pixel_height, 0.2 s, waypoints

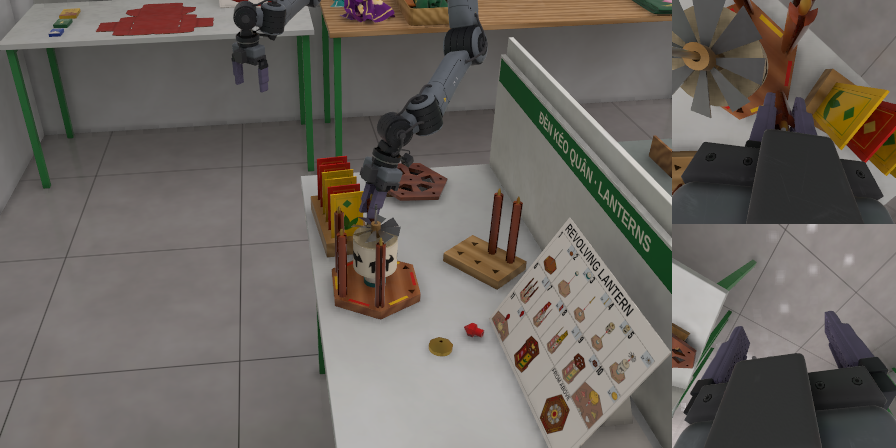R -272 812 2083, 0 100 0, -78 0 63, 94. L 66 911 1492, -29 94 -19, -55 0 84, 22. Base. Camera 1080, -1 54 84, 100 2 0

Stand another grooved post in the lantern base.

R251083268 L368210168500500500513
